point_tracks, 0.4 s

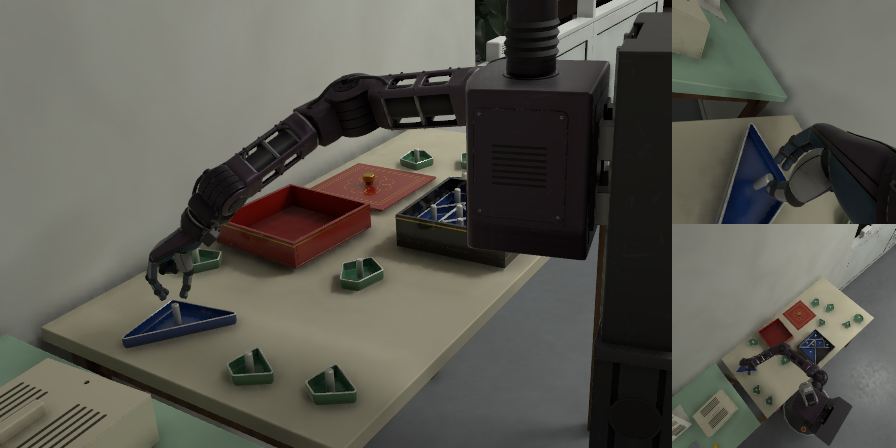R -269 112 1328, 3 92 40, -100 -1 9, 20, tips 13 23 105, 20 55 106, 5 56 105, -8 34 56, -18 33 50. Base. Camera 673, -8 -91 -40
0: (164.3, 224.4, 1.280)
1: (184.0, 291.0, 1.326)
2: (160.6, 290.6, 1.330)
3: (0.013, 0.023, 0.105)
4: (0.020, 0.055, 0.106)
5: (0.005, 0.056, 0.105)
6: (-0.008, 0.034, 0.056)
7: (-0.018, 0.033, 0.050)
base: (0.000, 0.000, 0.000)

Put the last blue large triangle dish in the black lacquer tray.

0: (165.8, 227.7, 1.282)
1: (185.5, 294.1, 1.328)
2: (162.1, 293.6, 1.332)
6: (-0.009, 0.034, 0.055)
7: (-0.018, 0.033, 0.049)
